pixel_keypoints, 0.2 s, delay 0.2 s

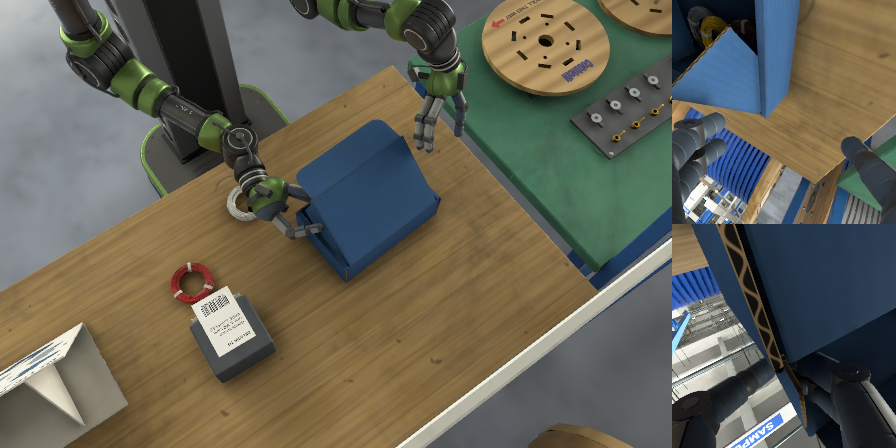R -29 -8 1201, 88 38 -29, 44 -88 19, 0, tips 0 -15 143, 12 -1 143, -12 5 143. L 212 -175 1255, 0 89 45, 70 -32 64, 96, tips 0 57 146, 12 -56 147, -12 -56 147. Base. Camera 1217, 0 -41 -91

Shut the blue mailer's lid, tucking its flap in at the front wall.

R432459501483499501487486501t500512495i500489494m500493496 L645323500626407495595393486t500500500i500500500m500500500 B500500500
